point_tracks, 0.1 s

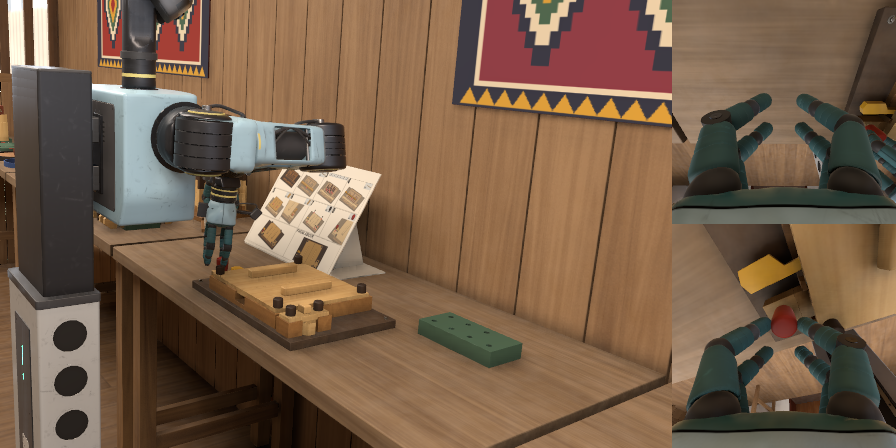R -277 76 1586, -17 97 20, 24 23 -94, 25, tips 19 -20 131, 19 21 131, -19 20 131, -19 -21 131. L -296 -25 1773, -6 97 22, 59 21 -78, 25, tips 18 20 131, 19 -21 131, -19 -21 131, -19 21 131. Base. Camera 1313, 6 -97 -22
0: (221.3, 205.4, 1.562)
1: (213.5, 253.6, 1.607)
2: (215.0, 259.0, 1.565)
3: (0.019, -0.020, 0.131)
4: (0.019, 0.021, 0.131)
5: (-0.019, 0.020, 0.131)
6: (-0.019, -0.021, 0.131)
10: (220.7, 166.9, 1.747)
11: (223.5, 215.1, 1.756)
12: (215.4, 211.6, 1.791)
13: (0.018, 0.020, 0.131)
14: (0.019, -0.021, 0.131)
15: (-0.019, -0.021, 0.131)
16: (-0.019, 0.021, 0.131)
base: (0.000, 0.000, 0.000)

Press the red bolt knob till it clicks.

0: (221.3, 205.6, 1.562)
1: (213.8, 254.8, 1.599)
2: (214.8, 258.2, 1.573)
3: (0.019, -0.010, 0.129)
4: (0.019, 0.007, 0.128)
5: (-0.019, 0.007, 0.128)
6: (-0.019, -0.007, 0.128)
13: (0.018, 0.021, 0.131)
14: (0.019, -0.020, 0.131)
15: (-0.019, -0.020, 0.131)
